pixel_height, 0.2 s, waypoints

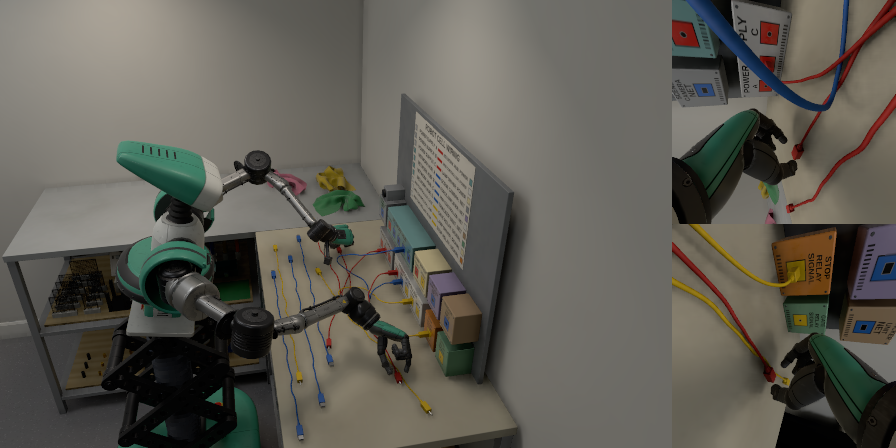R 161 1060 1111, 12 71 -69, 98 0 18, 18, tips 15 24 124, 15 70 125, 7 44 74, -10 40 66, -21 39 59. L 9 1060 1752, -16 71 68, -97 0 -23, 17, tips 15 -24 124, 15 -70 125, 6 -43 74, -10 -40 66, -22 -39 60. Base. Camera 1091, 0 48 88, 100 1 0

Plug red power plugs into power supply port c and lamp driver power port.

R397368028500500500499t500499500i500500500m500500500r500500500l500501499 L339246028t500500500i500501500m500500500l500500500
